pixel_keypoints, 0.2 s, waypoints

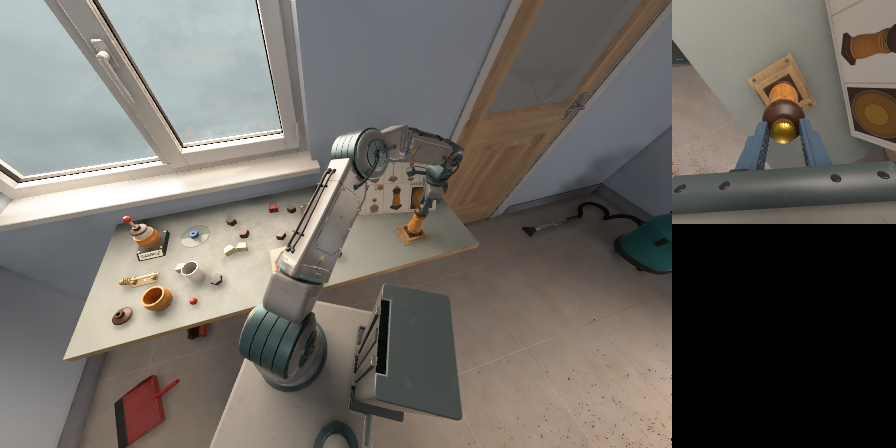R 330 -69 841, 0 62 78, 15 -78 61, 33. Base. Head -78 52. Camera 792, 0 -62 -78

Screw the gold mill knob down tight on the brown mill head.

R597435500590479501583464499 B500500500
